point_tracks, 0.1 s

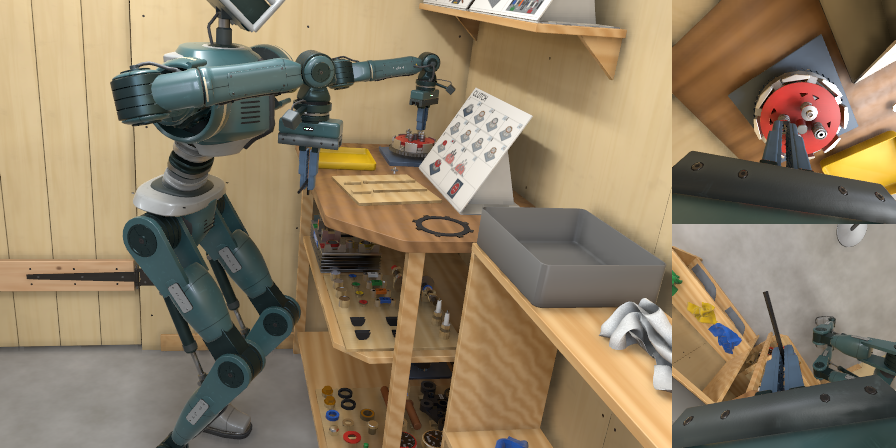R -53 -78 1228, -8 93 35, -98 -13 13, 4. L 283 -325 2180, -7 94 34, -61 23 -76, 8. Base. Camera 1388, 7 -93 -35
0: (310.7, 117.9, 1.187)
1: (312.9, 182.1, 1.227)
2: (300.4, 180.6, 1.230)
10: (424.4, 89.0, 2.139)
11: (418.0, 125.8, 2.170)
12: (422.2, 124.8, 2.191)
base: (0.000, 0.000, 0.000)

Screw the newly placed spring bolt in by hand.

0: (310.7, 117.8, 1.187)
1: (312.0, 181.9, 1.227)
2: (301.4, 180.6, 1.230)
10: (424.5, 89.2, 2.140)
11: (417.5, 125.6, 2.177)
12: (422.6, 125.4, 2.186)
